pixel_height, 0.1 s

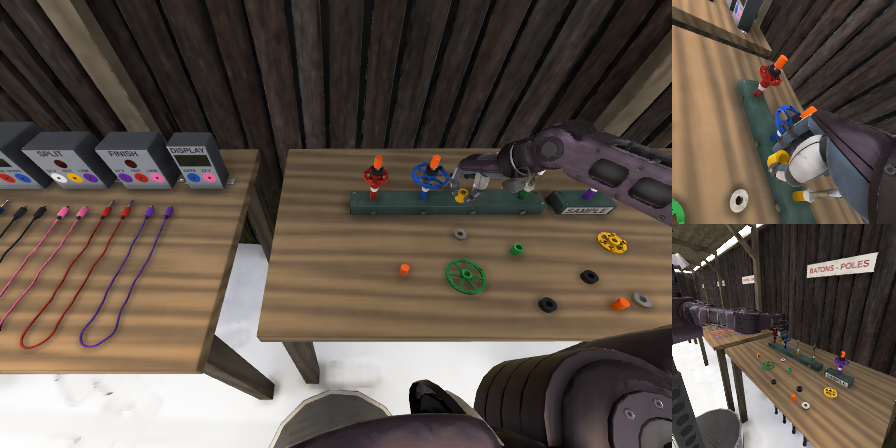R 273 423 415, 1 100 0, -58 0 81, 13, tips 13 26 104, 20 49 105, 5 53 105, -9 36 47, -18 35 43. Base. Camera 557, 0 79 62, 100 0 0

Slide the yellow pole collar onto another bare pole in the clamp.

R477172166500500500488t501515495i498492497m500493497r500500500l501499501 B500500500
